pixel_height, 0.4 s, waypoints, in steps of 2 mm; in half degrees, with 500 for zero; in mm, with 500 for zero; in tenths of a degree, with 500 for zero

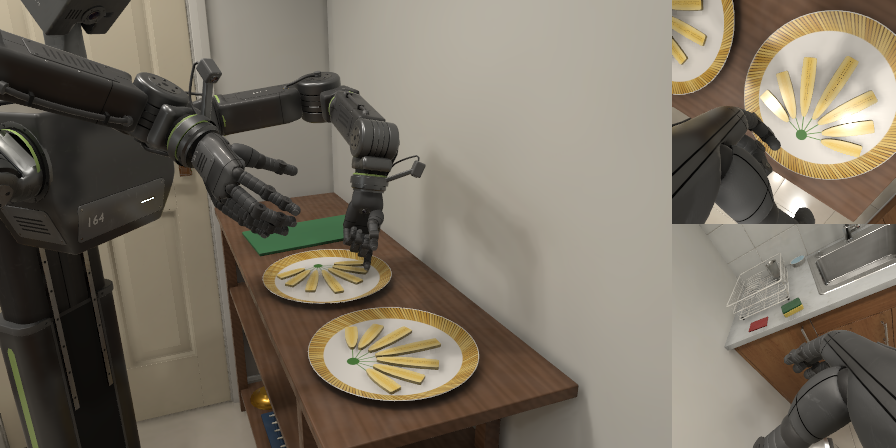R -59 174 619, 89 43 17, 6 25 -97, 81, tips 13 -10 103, 18 89 104, 3 90 105, -11 90 102, -24 88 86. L 45 364 857, -7 62 -78, 13 -77 -62, 39, tips 13 -4 97, 13 -75 97, 5 -37 62, -8 -34 55, -18 -33 50. Base. Camera 1379, -1 33 94, 100 3 0

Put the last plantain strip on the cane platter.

done
